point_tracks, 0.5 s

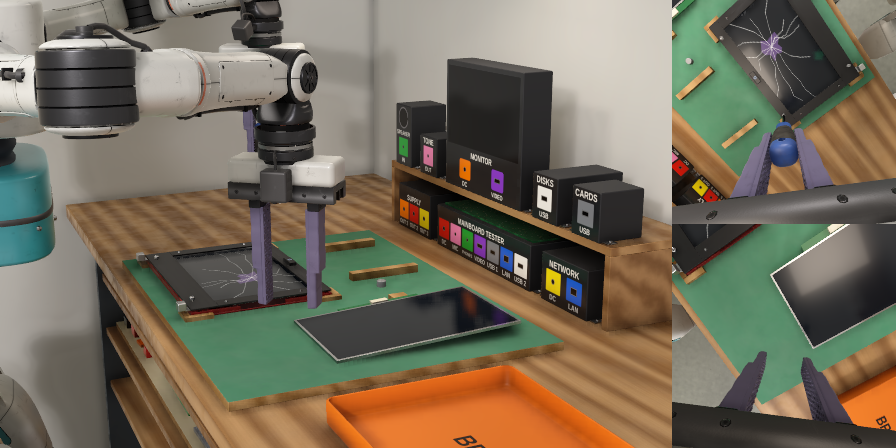R -55 83 1227, 2 97 26, 95 6 -30, 50. L -113 -121 1657, 2 97 26, -99 -2 13, 31. Base. Camera 489, -2 -97 -25
0: (286.1, 195.0, 1.196)
1: (261.4, 290.7, 1.237)
2: (317.0, 295.6, 1.216)
10: (261.8, 72.5, 1.627)
11: (248.8, 147.4, 1.661)
12: (280.0, 147.6, 1.654)
base: (0.000, 0.000, 0.000)

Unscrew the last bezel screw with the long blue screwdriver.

0: (286.4, 194.9, 1.196)
1: (261.7, 290.6, 1.237)
2: (317.2, 295.5, 1.216)
10: (260.3, 73.8, 1.627)
11: (259.2, 149.8, 1.649)
12: (266.6, 147.7, 1.666)
